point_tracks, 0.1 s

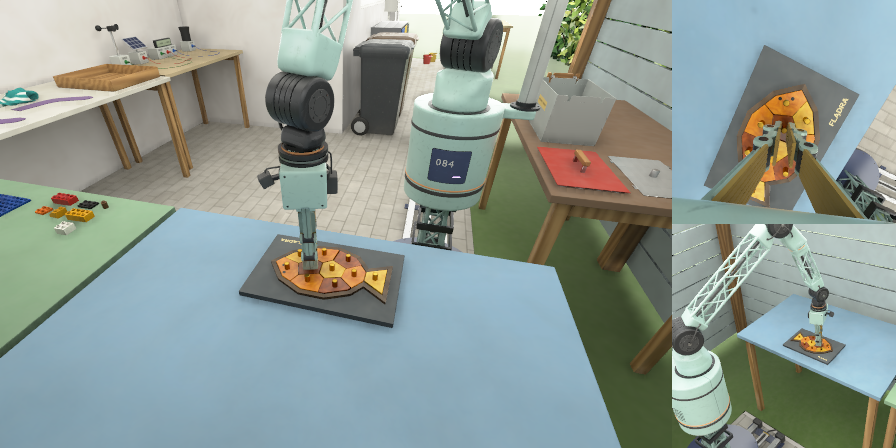R -58 74 752, 0 82 58, -5 -58 81, 11. Base. Camera 546, -1 -82 -58
0: (306.2, 211.3, 0.682)
1: (309.0, 260.9, 0.739)
2: (309.2, 251.9, 0.764)
base: (0.000, 0.000, 0.000)

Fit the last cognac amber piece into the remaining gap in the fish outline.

0: (306.3, 211.9, 0.683)
1: (308.9, 264.1, 0.733)
2: (309.2, 250.0, 0.772)
